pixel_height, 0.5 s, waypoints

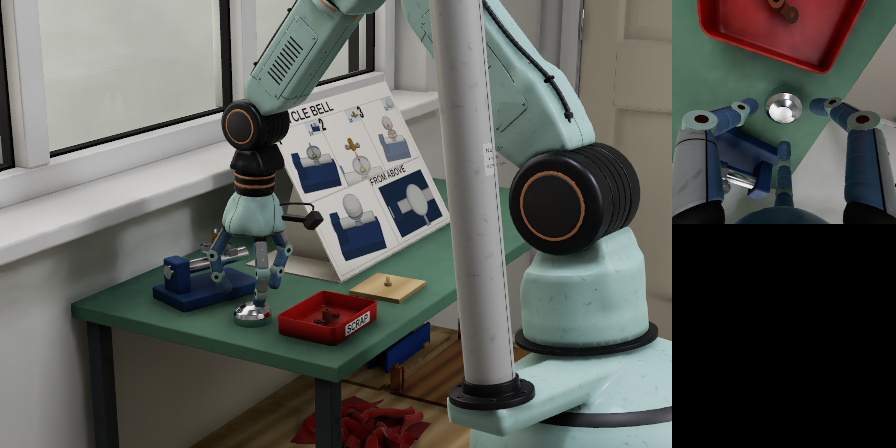R -126 558 1574, -4 100 3, -69 -1 -72, 66, tips 0 -41 146, 35 21 147, -36 21 147. Camera 612, 0 28 96, 100 1 0

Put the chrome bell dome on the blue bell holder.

R252308018497500495499t500500500i500500500m500500500
